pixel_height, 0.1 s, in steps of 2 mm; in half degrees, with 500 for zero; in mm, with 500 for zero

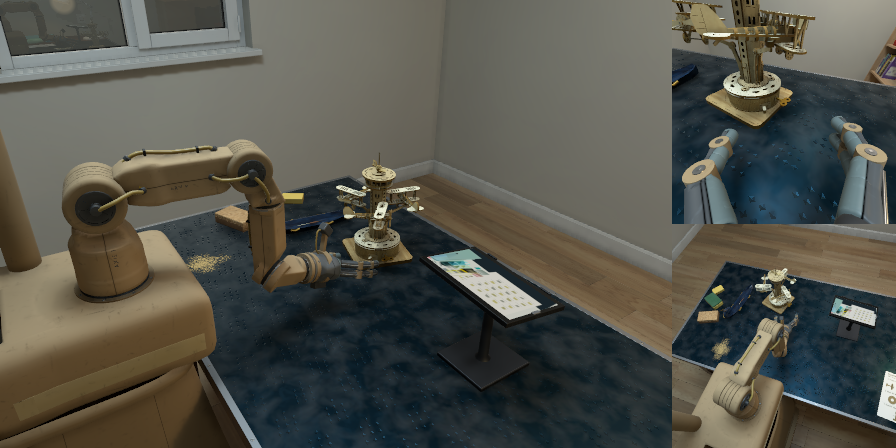R 32 584 956, 69 31 65, 71 -13 -69, 94, tips 0 -55 122, 10 53 124, -10 53 124. Camera 1399, -1 46 89, 100 1 0

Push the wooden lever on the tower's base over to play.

R362261403500499500501t500500500i500500500m500501500
